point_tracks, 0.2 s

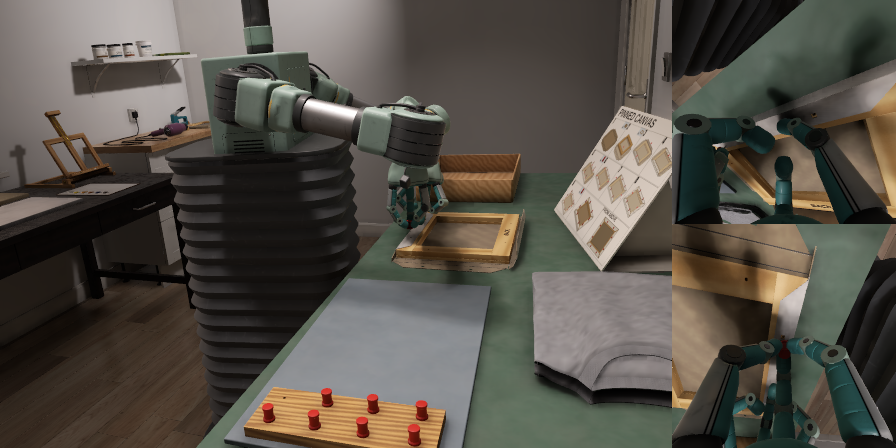R 171 -5 1267, 8 95 29, -76 -13 64, 6, tips 0 -11 145, 11 6 146, -10 5 145. L 212 -12 1369, -9 99 8, 36 -4 93, 10, tips 0 -1 146, 17 -10 108, -17 -10 108. Base. Camera 441, -8 -95 -29
0: (406.7, 169.7, 1.233)
1: (413.8, 221.4, 1.259)
2: (404.1, 220.0, 1.276)
3: (0.000, -0.011, 0.145)
4: (0.011, 0.006, 0.146)
5: (-0.010, 0.005, 0.145)
10: (424.8, 170.2, 1.360)
11: (421.1, 218.1, 1.384)
12: (418.5, 218.5, 1.355)
13: (0.000, -0.001, 0.146)
14: (0.017, -0.010, 0.108)
15: (-0.017, -0.010, 0.108)
base: (0.000, 0.000, 0.000)

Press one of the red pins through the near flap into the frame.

0: (406.8, 170.3, 1.233)
1: (412.8, 221.8, 1.261)
2: (405.5, 220.7, 1.274)
3: (0.000, 0.004, 0.137)
4: (-0.008, -0.006, 0.133)
5: (0.009, -0.006, 0.132)
10: (425.0, 172.8, 1.361)
11: (421.6, 220.5, 1.389)
12: (418.3, 221.1, 1.353)
13: (0.000, 0.014, 0.153)
14: (0.017, -0.009, 0.108)
